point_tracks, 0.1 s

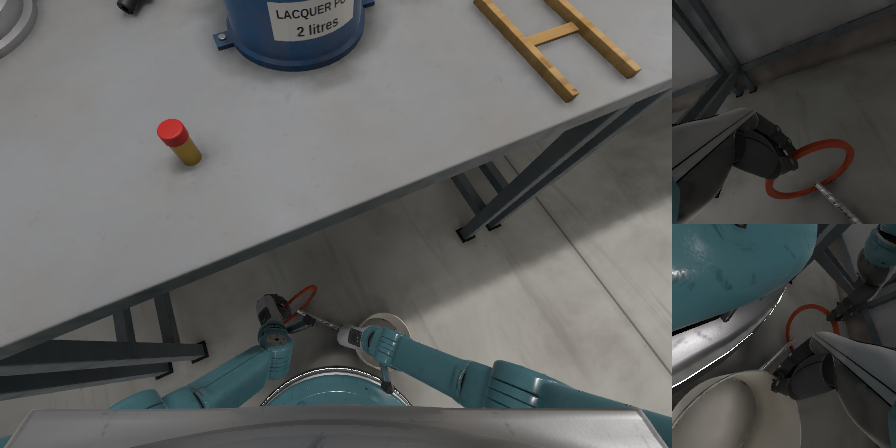R 59 304 829, 23 26 94, -95 -15 28, 0, tips 15 42 125, 22 53 125, 4 54 125. L -141 224 828, 25 19 95, 73 60 -32, 1, tips 16 -38 125, 24 -53 124, 5 -55 125. Base. Head 0 68. Camera 1030, 0 -38 -93
0: (348.1, 339.0, 0.717)
1: (360.2, 335.9, 0.827)
2: (353.1, 334.0, 0.832)
3: (0.015, 0.042, 0.125)
4: (0.022, 0.053, 0.125)
5: (0.004, 0.054, 0.125)
10: (261.8, 309.2, 0.715)
11: (285.8, 308.6, 0.825)
12: (280.5, 303.2, 0.832)
13: (0.016, -0.038, 0.125)
14: (0.024, -0.053, 0.124)
15: (0.005, -0.055, 0.125)
base: (0.000, 0.000, 0.000)
head: (-0.002, 1.185)

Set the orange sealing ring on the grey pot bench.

0: (348.0, 339.0, 0.717)
1: (360.2, 335.9, 0.827)
2: (353.1, 334.0, 0.832)
3: (0.021, 0.072, 0.109)
4: (0.019, 0.034, 0.116)
5: (0.004, 0.048, 0.122)
10: (263.7, 308.4, 0.715)
11: (287.9, 308.5, 0.825)
12: (283.0, 303.4, 0.832)
13: (0.023, -0.067, 0.111)
14: (0.020, -0.037, 0.116)
15: (0.004, -0.045, 0.121)
